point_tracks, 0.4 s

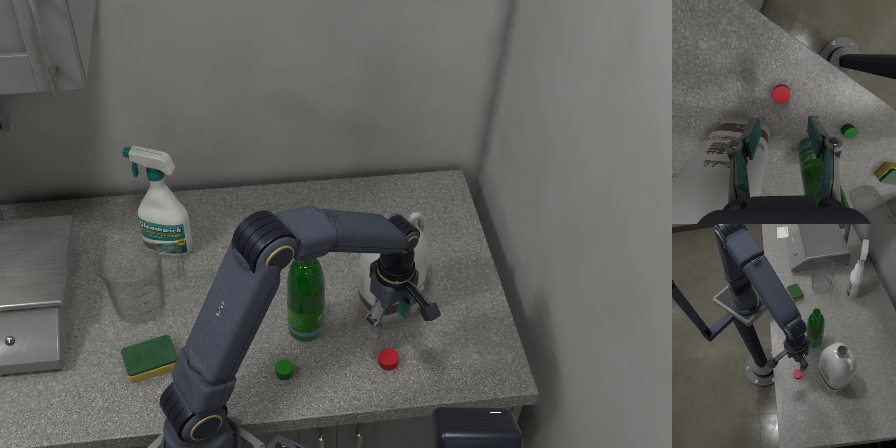R 97 175 1545, -3 69 72, -77 45 -46, 60. Camera 1372, 2 -69 -73
0: (393.7, 276.7, 1.458)
1: (404.6, 308.4, 1.564)
2: (372.1, 330.6, 1.527)

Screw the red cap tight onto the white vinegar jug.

0: (394.2, 294.4, 1.492)
1: (397.8, 319.4, 1.605)
2: (380.7, 350.9, 1.555)
